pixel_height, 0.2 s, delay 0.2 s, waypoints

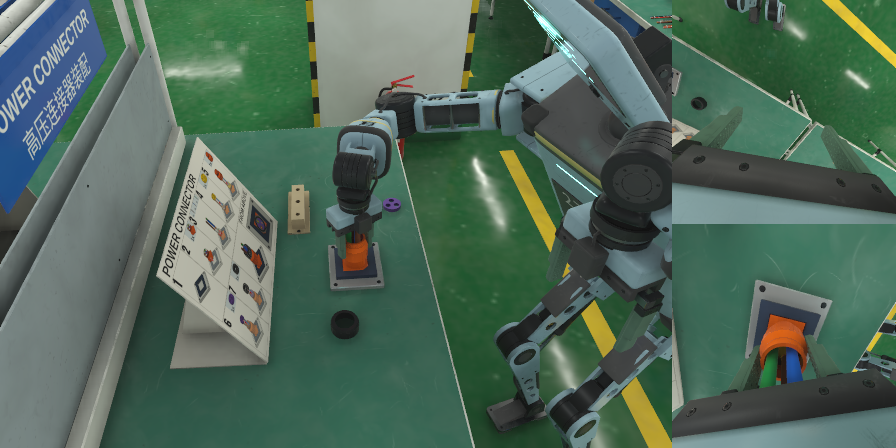R 14 830 863, 0 100 0, 86 -1 51, 57. L 294 524 432, 0 100 0, 38 0 -92, 110. Base. Camera 898, -2 66 75, 100 3 0

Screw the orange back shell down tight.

R353246066500568501494 L586303374 B500500500
